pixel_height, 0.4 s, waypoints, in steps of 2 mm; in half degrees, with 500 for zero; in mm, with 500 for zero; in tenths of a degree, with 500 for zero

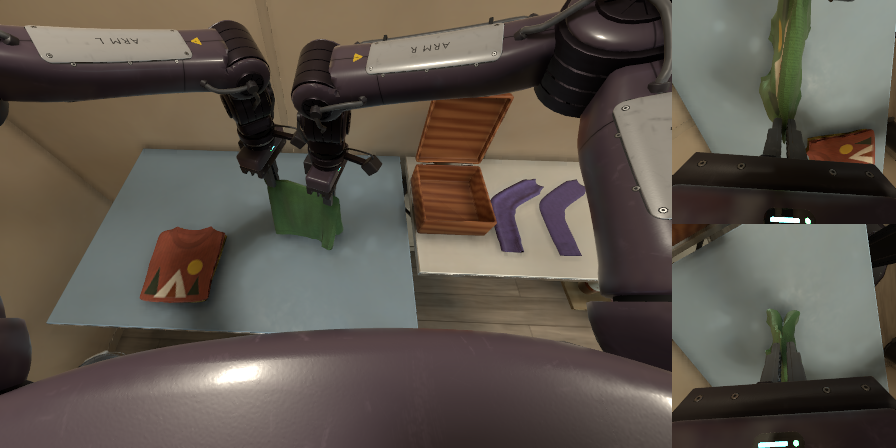R -15 490 354, 0 100 -1, -35 0 -94, 7. L -148 490 406, 0 100 0, -35 0 -94, 6. Base. Camera 1516, 0 86 50, 100 0 0

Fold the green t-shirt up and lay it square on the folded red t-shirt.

R329184526500495500498 L269169527500494500498 B500500500
